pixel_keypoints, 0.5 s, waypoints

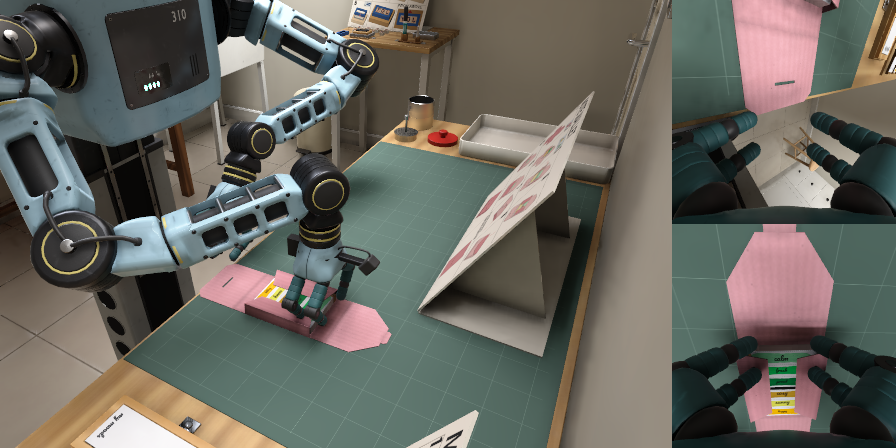R -23 134 773, 0 85 52, -45 47 -76, 48, tips 19 -32 116, 19 32 116, -19 33 116, -19 -31 115. L -219 59 874, -30 95 -3, -33 -14 -93, 48, tips 19 32 116, 19 -32 116, -19 -32 116, -19 32 115. Base. Camera 552, -1 -84 -55

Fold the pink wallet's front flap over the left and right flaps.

R482536502493611499475647504t500500500i500500500m500506501r500497502 L397458508365550505387554511t500500500i500500500m500500500r500500500
